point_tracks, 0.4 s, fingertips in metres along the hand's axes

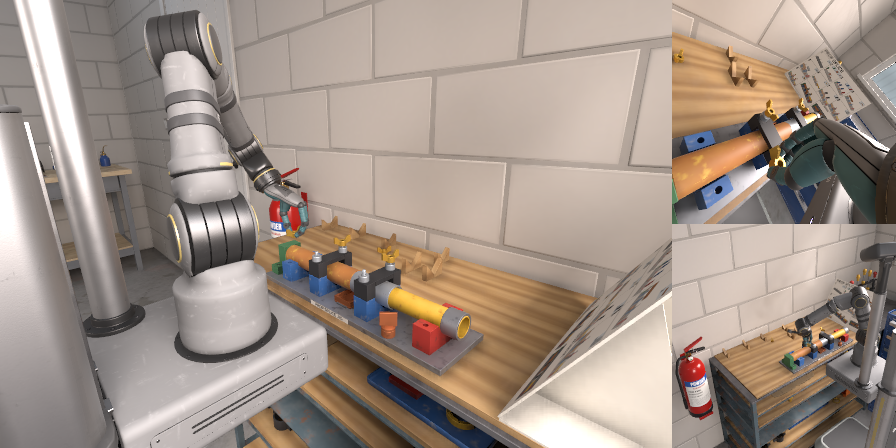R -96 17 832, 4 96 28, 90 9 -42, 11, tips 13 28 104, 17 51 105, 3 51 105. Base. Camera 411, -4 -96 -28
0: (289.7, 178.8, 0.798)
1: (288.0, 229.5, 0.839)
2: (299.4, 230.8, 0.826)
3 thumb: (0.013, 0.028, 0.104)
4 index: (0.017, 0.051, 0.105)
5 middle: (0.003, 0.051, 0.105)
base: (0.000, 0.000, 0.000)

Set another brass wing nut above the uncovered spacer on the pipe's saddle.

0: (311.7, 188.5, 0.759)
1: (311.2, 241.7, 0.796)
2: (319.6, 242.2, 0.790)
3 thumb: (0.014, 0.040, 0.100)
4 index: (0.017, 0.043, 0.102)
5 middle: (0.004, 0.047, 0.103)
